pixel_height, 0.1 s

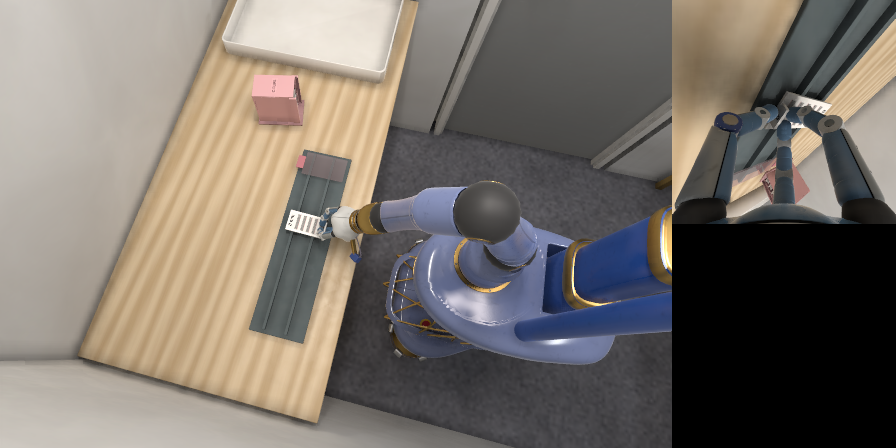R -47 1068 336, -59 79 15, -77 -61 19, 10, tips 0 -17 147, 9 6 147, -9 6 147. Base. Camera 1106, -1 95 31, 100 1 0

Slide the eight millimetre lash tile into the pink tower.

R324227039500500500491t500501500i496497499m505497499 B500500500
